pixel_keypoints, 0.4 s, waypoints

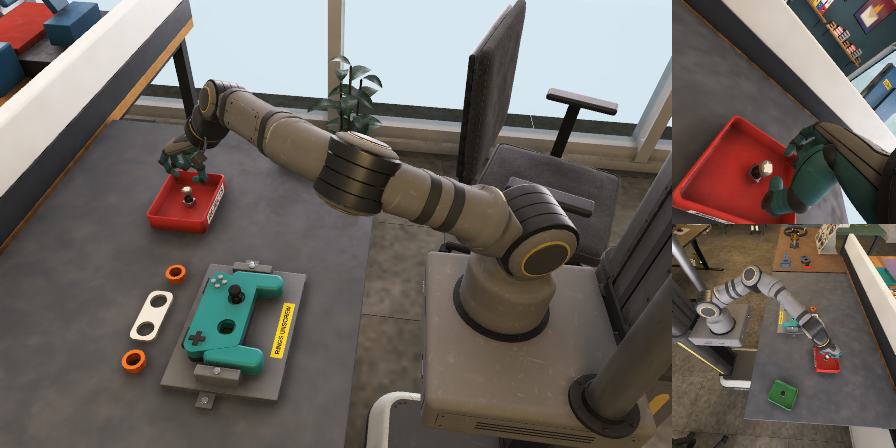R -282 -83 964, -1 72 70, -91 -29 28, 19, tips 13 17 90, 14 61 92, 5 36 62. Base. Camera 1560, 1 -72 -70

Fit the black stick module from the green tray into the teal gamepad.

R427299553442384547423375550t500500500i500500500m500500500
